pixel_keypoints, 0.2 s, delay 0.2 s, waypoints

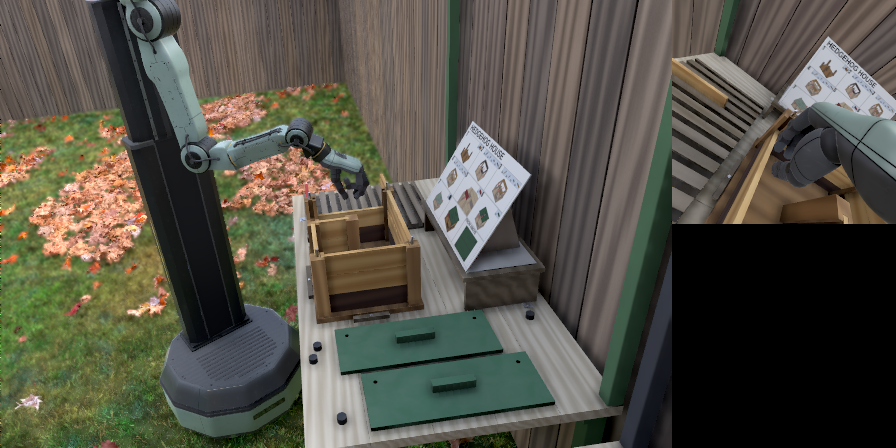R 45 -97 1612, 14 86 49, 99 -17 1, 15, tips 20 39 149, 31 74 150, 8 74 149, -13 48 79. Base. Camera 897, -9 -87 -49

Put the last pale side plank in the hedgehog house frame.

R515398531513450530527447530t500500500i500500500m501501500r500500500 B500500500
